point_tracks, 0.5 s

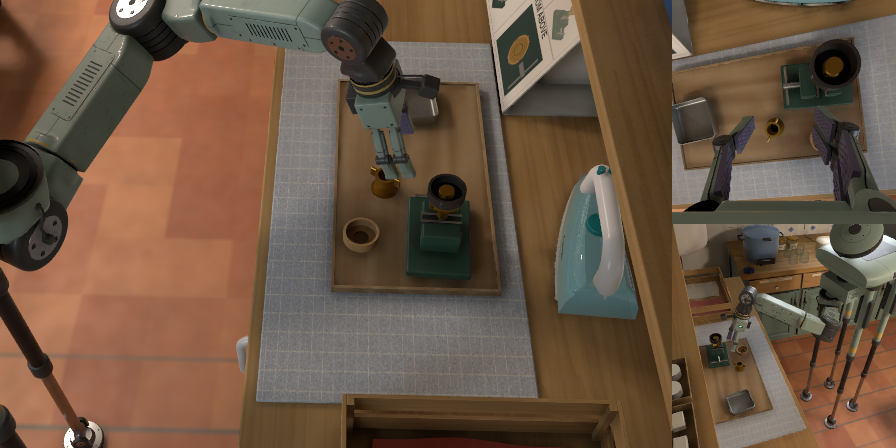R 101 -115 1288, 31 55 77, -17 83 -53, 74. Base. Camera 1101, 1 -61 -79
0: (380.2, 93.4, 1.196)
1: (405.7, 122.7, 1.313)
2: (397.6, 171.5, 1.264)
base: (0.000, 0.000, 0.000)

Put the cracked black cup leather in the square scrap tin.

0: (365.8, 125.1, 1.159)
1: (421.4, 135.3, 1.256)
2: (428.9, 186.0, 1.202)
